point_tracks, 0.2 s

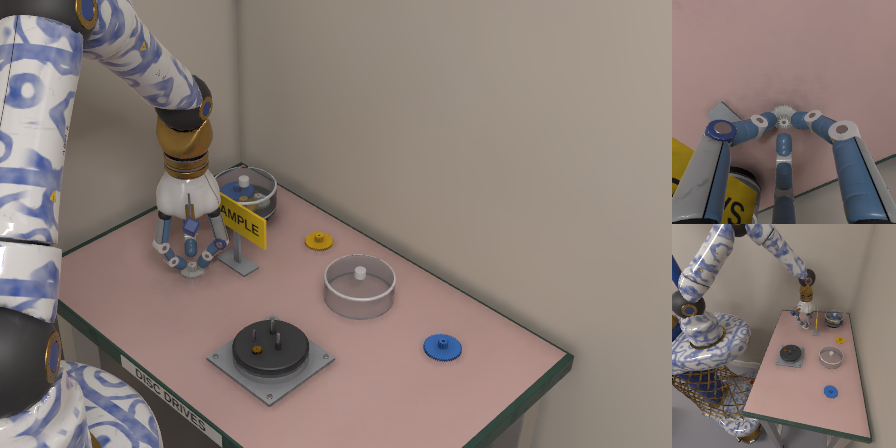R -207 45 1456, -4 81 59, -93 -24 26, 19, tips 0 -18 146, 15 9 147, -15 9 147. Base. Camera 939, 3 -80 -59
0: (186.8, 185.0, 1.385)
1: (202.7, 257.8, 1.451)
2: (178.5, 251.1, 1.461)
3: (0.000, -0.018, 0.146)
4: (0.015, 0.009, 0.147)
5: (-0.015, 0.009, 0.147)
base: (0.000, 0.000, 0.000)

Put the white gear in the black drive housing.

0: (187.1, 191.2, 1.391)
1: (203.1, 263.3, 1.457)
2: (178.8, 256.6, 1.467)
4: (0.015, 0.008, 0.146)
5: (-0.015, 0.008, 0.146)
